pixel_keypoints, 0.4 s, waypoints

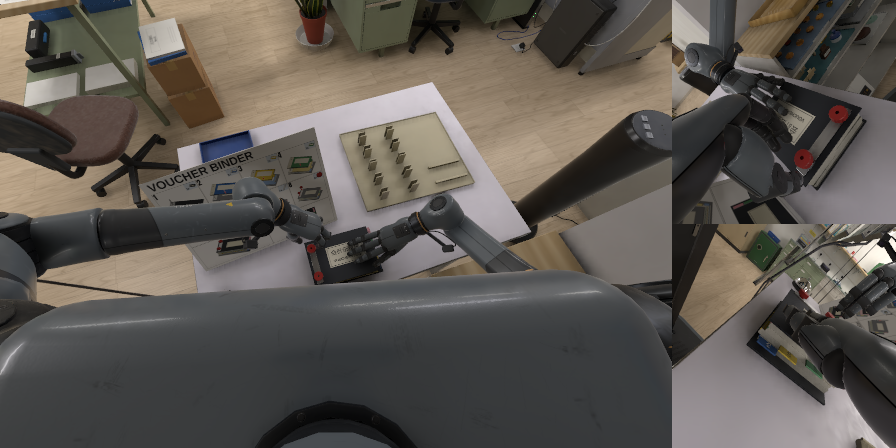R 138 81 803, -24 40 88, -92 20 -34, 28, tips 58 103 74, 33 143 96, 6 153 101, -22 145 97. L -73 47 719, 0 38 92, -99 -10 4, 36, tips 17 -20 123, 26 -73 125, 6 -73 124, -13 -40 66. Base. Head -4 68. Camera 1500, 0 -38 -93

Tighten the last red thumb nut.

R560520510550539507540542516t500500500i500498503m499475520r500500500 L469508522464530519482533519t500498500i500503500m500502500r500500500 B500500500
